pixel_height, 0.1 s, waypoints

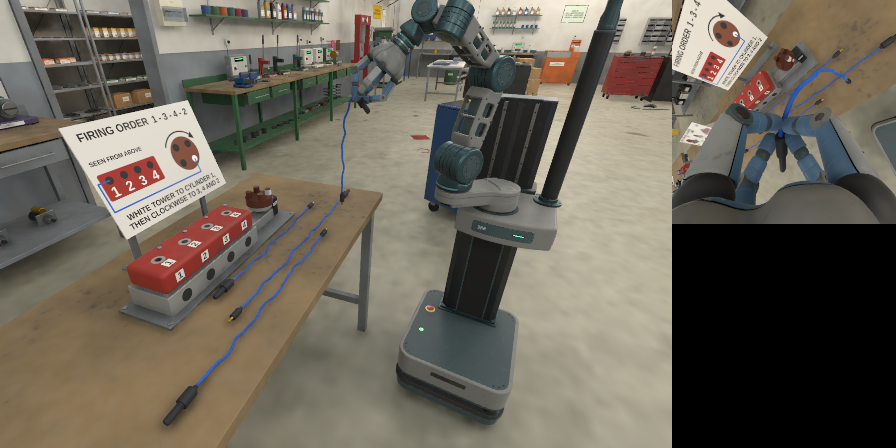R 68 157 1034, -64 77 2, 73 62 -28, 11, tips 0 -16 154, 9 0 153, 0 14 153, -25 0 158. Base. Camera 617, 0 49 87, 100 0 0

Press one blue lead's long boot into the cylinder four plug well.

R359095461500499500489t500520488i474500478m500470479r541500472 B509500501
